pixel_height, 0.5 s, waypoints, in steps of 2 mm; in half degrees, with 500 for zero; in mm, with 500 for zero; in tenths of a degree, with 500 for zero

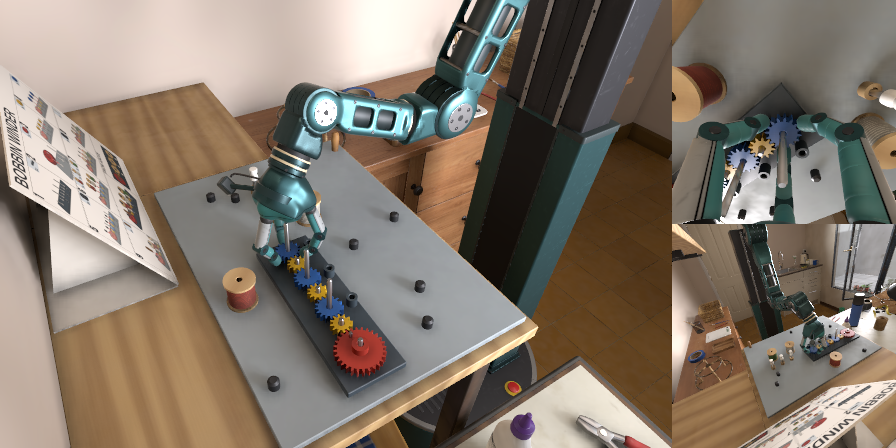R -73 572 588, 0 100 0, 63 0 78, 39, tips 0 -29 152, 23 13 152, -24 14 152. Base. Camera 1537, 1 66 75, 100 -1 0

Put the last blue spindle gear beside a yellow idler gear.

R287247483500501500511t500496500i506503500m495503500 B500500500
